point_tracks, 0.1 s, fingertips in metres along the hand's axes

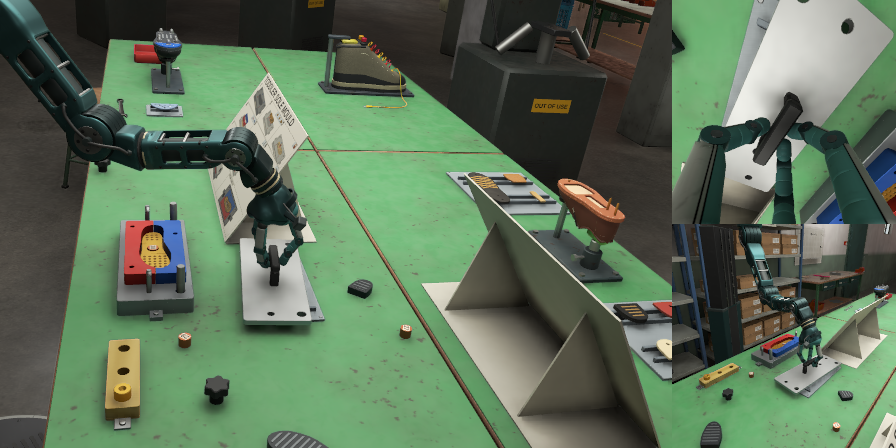R -136 69 1366, -11 89 44, -98 -3 -18, 19, tips 0 -28 153, 11 6 153, -12 7 152. Base. Camera 746, 11 -89 -44
0: (271.8, 203.5, 1.314)
1: (277.4, 257.4, 1.370)
2: (258.1, 256.9, 1.363)
3 thumb: (0.000, -0.028, 0.153)
4 index: (0.011, 0.006, 0.153)
5 middle: (-0.012, 0.007, 0.152)
base: (0.000, 0.000, 0.000)

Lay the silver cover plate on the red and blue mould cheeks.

0: (271.8, 203.5, 1.314)
1: (275.9, 257.3, 1.369)
2: (259.6, 257.0, 1.364)
3 thumb: (0.000, -0.027, 0.153)
4 index: (0.006, 0.003, 0.153)
5 middle: (-0.008, 0.005, 0.152)
